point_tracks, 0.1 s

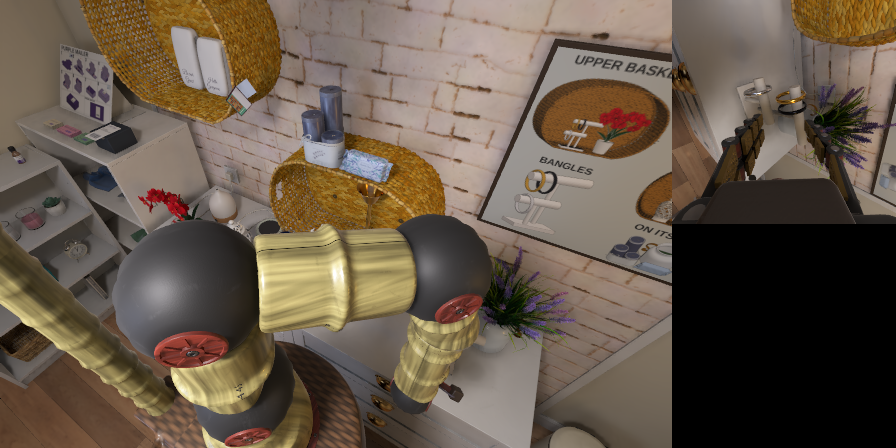R 272 345 877, 44 6 89, 39 -91 -14, 65. Base. Camera 1113, 0 -71 -70
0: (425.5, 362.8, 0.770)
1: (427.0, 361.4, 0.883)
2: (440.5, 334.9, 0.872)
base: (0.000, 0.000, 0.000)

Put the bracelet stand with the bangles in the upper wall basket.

0: (418.8, 377.1, 0.801)
1: (427.1, 365.9, 0.911)
2: (436.4, 347.6, 0.893)
